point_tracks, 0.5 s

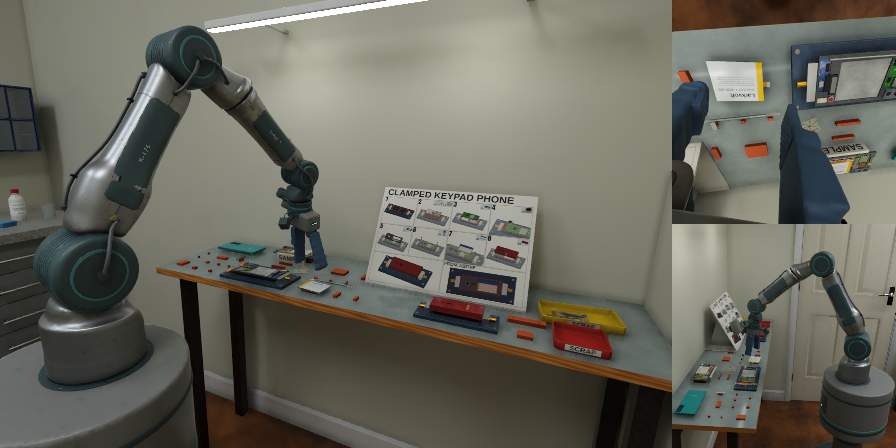R -100 97 1076, -2 93 37, -68 -29 68, 79. Base. Camera 405, 1 -98 -22
0: (299.4, 217.9, 1.031)
1: (311.0, 263.5, 1.042)
2: (289.5, 251.3, 1.110)
base: (0.000, 0.000, 0.000)

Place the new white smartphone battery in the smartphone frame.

0: (309.9, 226.3, 1.032)
1: (323.5, 270.1, 1.055)
2: (295.6, 259.5, 1.104)
